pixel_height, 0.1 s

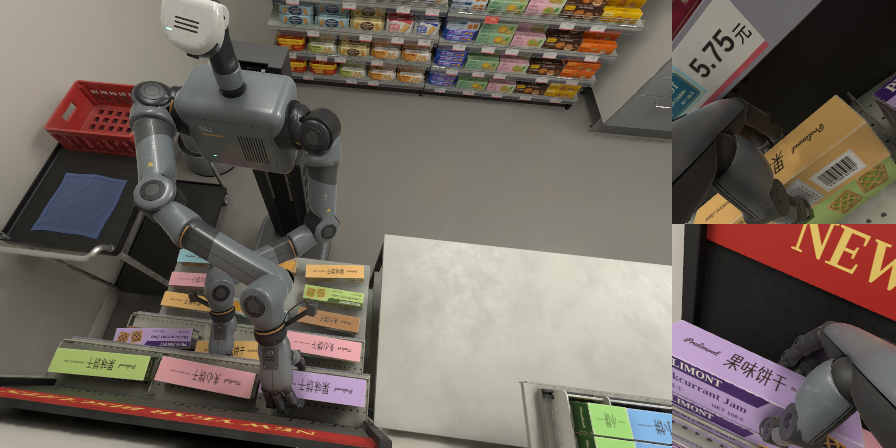R -74 781 5, 29 93 -23, -11 -21 -97, 50, tips 17 14 123, 27 81 125, 6 80 125, -15 79 121. L -306 1016 89, 7 98 -21, 2 21 98, 50, tips 17 -10 124, 26 -76 125, 6 -77 125, -15 -79 121. Base. Camera 1254, 1 89 45, 100 -1 0

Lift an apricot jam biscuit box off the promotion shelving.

R297381480500500500502t500499500i500502500m500502500r500503500 L227351238500500500484t501488499i500504499m500503499r500502500 B500500500
